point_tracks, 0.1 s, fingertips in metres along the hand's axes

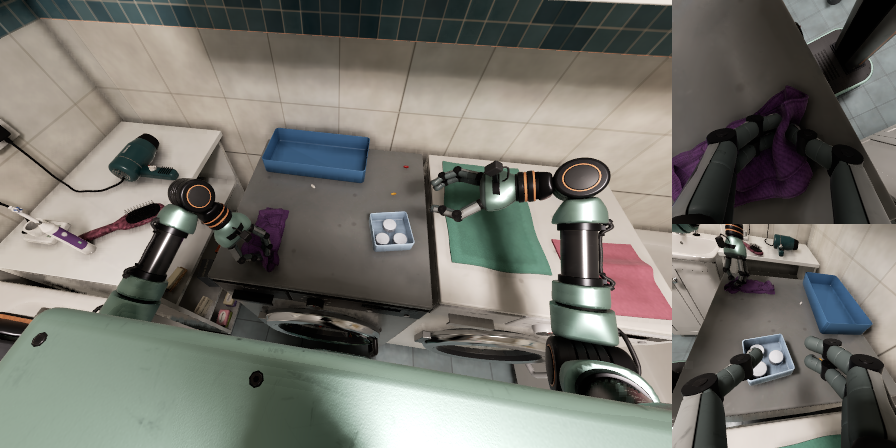R 239 -65 574, -79 4 61, 22 -91 35, 46, tips 0 -32 145, 12 30 147, -12 30 147. L -204 81 671, 41 60 68, -59 75 -31, 4, tips 0 9 143, 12 -10 145, -12 -14 144. Base. Head 9 57. Camera 1482, 0 -54 -84
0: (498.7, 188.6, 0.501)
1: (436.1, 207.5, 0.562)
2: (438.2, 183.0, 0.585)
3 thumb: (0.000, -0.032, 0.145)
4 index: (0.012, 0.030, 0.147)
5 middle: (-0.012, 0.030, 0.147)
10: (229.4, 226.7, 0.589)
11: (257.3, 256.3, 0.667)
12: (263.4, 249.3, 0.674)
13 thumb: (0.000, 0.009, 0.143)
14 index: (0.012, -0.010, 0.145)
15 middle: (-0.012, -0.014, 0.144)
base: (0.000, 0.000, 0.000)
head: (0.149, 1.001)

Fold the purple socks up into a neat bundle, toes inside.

0: (498.6, 188.6, 0.501)
1: (436.1, 207.5, 0.562)
2: (438.2, 182.9, 0.585)
4 index: (0.012, 0.031, 0.147)
5 middle: (-0.012, 0.031, 0.147)
10: (228.5, 224.4, 0.579)
11: (256.9, 253.4, 0.660)
12: (261.8, 247.5, 0.667)
13 thumb: (0.000, -0.012, 0.131)
14 index: (0.012, 0.008, 0.137)
15 middle: (-0.012, 0.003, 0.138)
head: (0.147, 1.000)
